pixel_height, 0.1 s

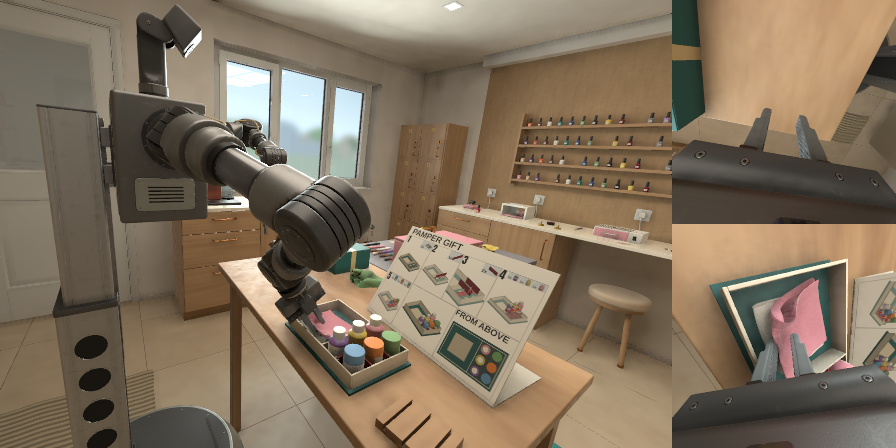R -18 428 703, 43 85 30, 70 -53 48, 20. L -233 313 1163, 0 100 0, -82 0 -58, 36. Base. Camera 466, 2 22 97, 100 -8 0

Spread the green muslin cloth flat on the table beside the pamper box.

R313319049500500500500 L271230152 B500500500
